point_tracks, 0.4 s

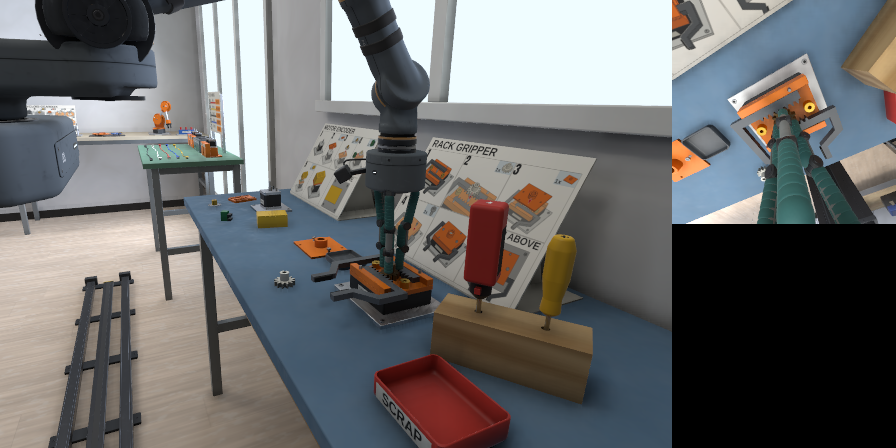R 98 69 741, -1 96 29, 65 23 -73, 16. Base. Camera 1199, 2 -96 -29
0: (393.1, 196.3, 0.706)
1: (382.2, 258.8, 0.754)
2: (397.3, 264.7, 0.727)
base: (0.000, 0.000, 0.000)

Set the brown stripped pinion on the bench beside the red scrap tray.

0: (393.9, 180.8, 0.698)
1: (384.4, 245.4, 0.743)
2: (396.5, 249.8, 0.722)
